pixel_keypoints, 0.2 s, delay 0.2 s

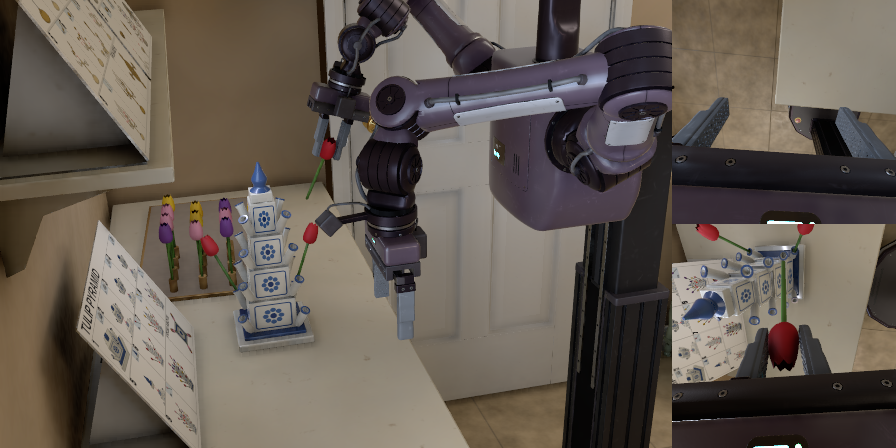R -17 -138 1537, -26 92 31, 93 16 32, 30. L 79 116 1121, 5 92 40, -21 -38 90, 110. Base. Camera 852, -5 -92 -40

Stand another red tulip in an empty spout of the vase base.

R531370462504462461523464466 L554507499 B500500500
